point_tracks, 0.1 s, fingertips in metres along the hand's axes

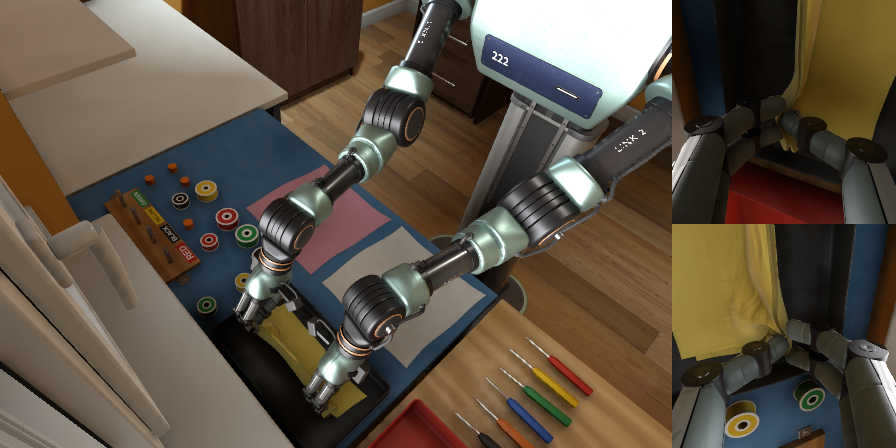R -152 185 859, -31 78 54, -66 23 -71, 0, tips 0 -6 142, 12 8 145, -12 8 144. L -22 298 774, -33 77 55, 66 -23 71, 0, tips 0 6 142, 12 -6 145, -12 -6 144. Base. Camera 837, 5 -63 -77
0: (269.9, 274.8, 0.794)
1: (259.1, 318.0, 0.866)
2: (250.8, 322.0, 0.852)
3 thumb: (0.000, -0.006, 0.142)
4 index: (0.012, 0.008, 0.145)
5 middle: (-0.012, 0.008, 0.144)
10: (345.7, 354.5, 0.708)
11: (325.8, 393.9, 0.781)
12: (317.9, 399.8, 0.767)
13 thumb: (0.000, 0.006, 0.142)
14 index: (0.012, -0.006, 0.145)
15 middle: (-0.012, -0.006, 0.144)
base: (0.000, 0.000, 0.000)

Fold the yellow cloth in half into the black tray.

0: (268.1, 279.8, 0.799)
1: (254.8, 323.3, 0.868)
2: (246.6, 327.1, 0.853)
3 thumb: (0.000, 0.016, 0.129)
4 index: (0.012, -0.010, 0.135)
5 middle: (-0.012, -0.010, 0.135)
10: (342.3, 358.9, 0.714)
11: (320.8, 400.2, 0.783)
12: (313.0, 405.8, 0.768)
13 thumb: (0.000, -0.016, 0.128)
14 index: (0.012, 0.012, 0.134)
15 middle: (-0.012, 0.011, 0.135)
